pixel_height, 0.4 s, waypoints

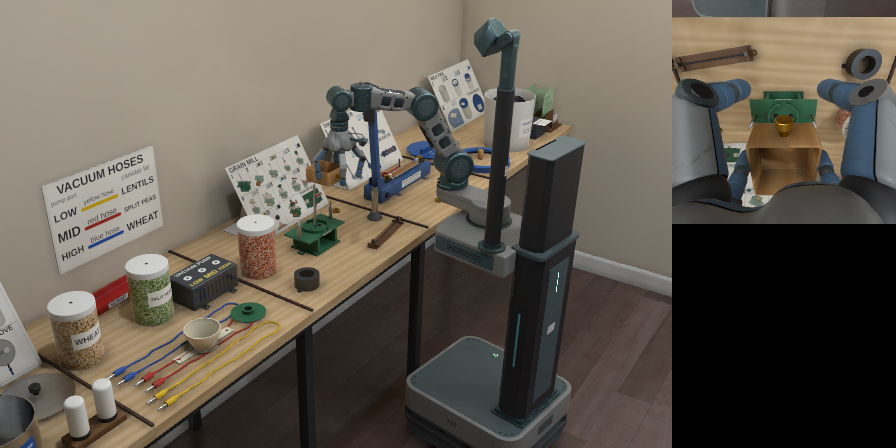R 1 972 2314, 0 100 0, -99 0 -14, 114, tips 0 -62 158, 62 0 158, 0 70 157, -70 0 157. Base. Camera 1280, -1 45 89, 100 1 0

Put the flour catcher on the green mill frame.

R349188262498500499485t500500500i500500500m500448491r552500491 B500500500
